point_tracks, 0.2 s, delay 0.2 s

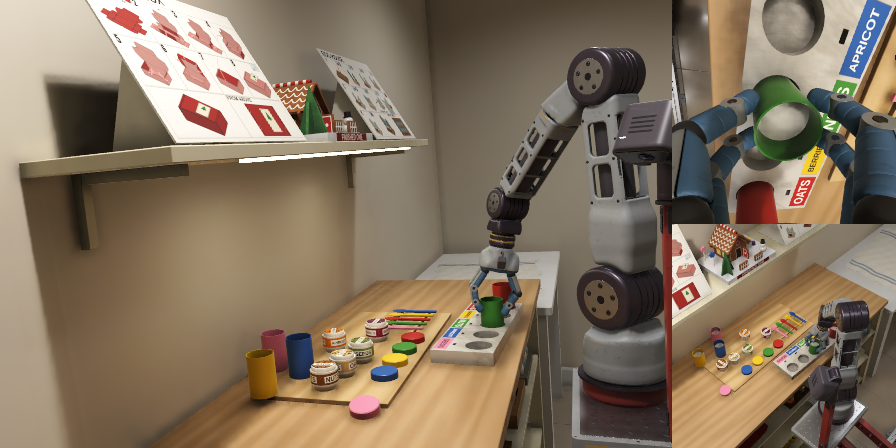R 379 200 1469, -11 98 13, -98 -14 16, 39, tips 19 -28 147, 18 27 147, -18 28 146, -18 -28 146. Base. Camera 467, -9 -99 -11
0: (498.4, 257.2, 1.453)
1: (503.5, 307.4, 1.464)
2: (478.7, 303.6, 1.473)
3: (0.019, -0.028, 0.147)
4: (0.018, 0.027, 0.147)
5: (-0.018, 0.028, 0.146)
6: (-0.018, -0.028, 0.146)
base: (0.000, 0.000, 0.000)

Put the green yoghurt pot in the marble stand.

0: (498.4, 256.8, 1.453)
1: (504.4, 307.2, 1.463)
2: (477.8, 303.1, 1.474)
3: (0.019, -0.030, 0.147)
4: (0.018, 0.030, 0.147)
5: (-0.018, 0.030, 0.146)
6: (-0.018, -0.030, 0.146)
